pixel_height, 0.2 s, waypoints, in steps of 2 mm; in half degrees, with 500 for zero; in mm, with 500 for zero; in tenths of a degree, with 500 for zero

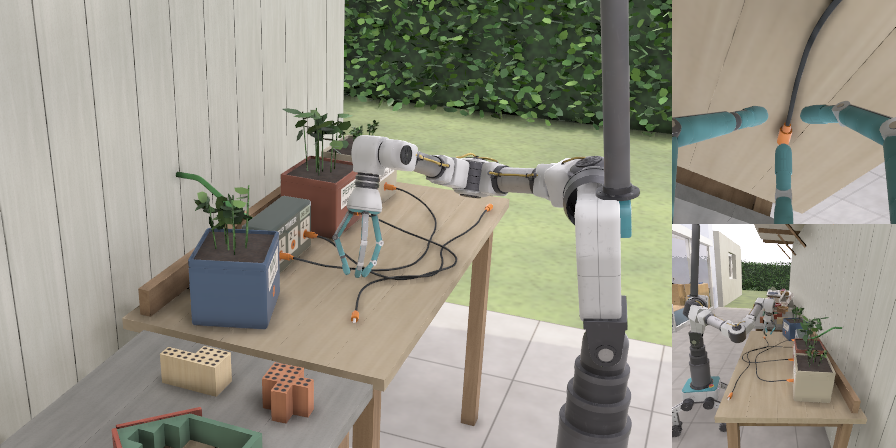R 58 967 1978, -11 93 -36, 91 -5 -41, 33, tips 0 -23 200, 20 12 200, -20 11 200. Base. Camera 1871, 0 39 92, 100 -1 0

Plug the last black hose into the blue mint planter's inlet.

R357284443500480500501t500500500i500500500m500500500 B500500500
